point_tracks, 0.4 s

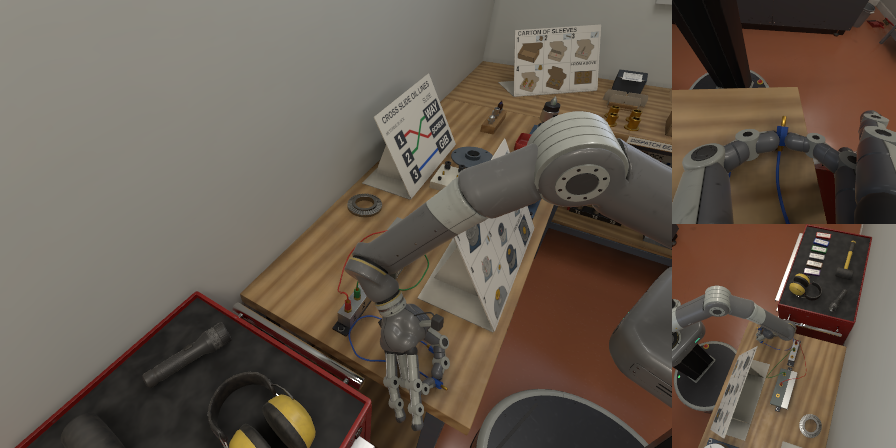R 204 327 774, 49 87 6, -69 42 -59, 6, tips 0 -18 159, 30 106 172, 0 11 161, -30 92 177. Camera 783, -4 -75 -66
0: (405.9, 331.3, 0.767)
1: (436.7, 376.7, 0.782)
2: (430.0, 385.1, 0.766)
3: (0.000, -0.018, 0.159)
4: (0.030, 0.106, 0.172)
5: (0.000, 0.011, 0.161)
6: (-0.030, 0.092, 0.177)

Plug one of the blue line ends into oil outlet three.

0: (405.2, 333.2, 0.772)
1: (434.9, 379.2, 0.786)
2: (429.8, 385.7, 0.774)
3: (0.000, -0.012, 0.154)
4: (0.030, 0.105, 0.172)
5: (0.000, 0.003, 0.156)
6: (-0.030, 0.090, 0.178)
